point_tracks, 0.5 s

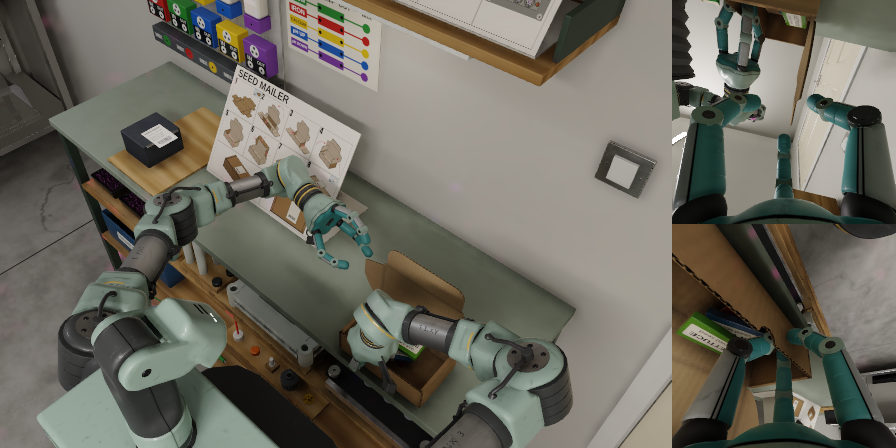R 63 263 1219, -6 46 89, -97 -23 6, 2, tips 0 -8 147, 10 6 147, -7 4 147. L 45 55 1235, 63 67 -40, 49 5 87, 60, tips 0 38 147, 33 -19 147, -33 -19 147. Base. Camera 1106, 0 -69 -72
0: (373.2, 336.9, 1.113)
1: (371.8, 355.7, 1.219)
2: (361.0, 353.0, 1.220)
3: (0.000, -0.008, 0.147)
4: (0.010, 0.006, 0.147)
5: (-0.007, 0.004, 0.147)
10: (320.5, 210.8, 1.282)
11: (365.9, 250.2, 1.270)
12: (347.6, 249.7, 1.200)
13: (0.000, 0.038, 0.147)
14: (0.033, -0.019, 0.147)
15: (-0.033, -0.019, 0.147)
base: (0.000, 0.000, 0.000)

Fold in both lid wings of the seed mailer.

0: (373.0, 336.9, 1.114)
1: (380.9, 357.9, 1.219)
2: (351.7, 350.6, 1.222)
3: (0.000, 0.021, 0.125)
4: (-0.027, -0.015, 0.112)
5: (0.028, -0.016, 0.112)
10: (324.2, 220.9, 1.301)
11: (378.4, 245.0, 1.284)
12: (360.3, 249.0, 1.215)
14: (0.033, -0.020, 0.147)
15: (-0.034, -0.019, 0.147)
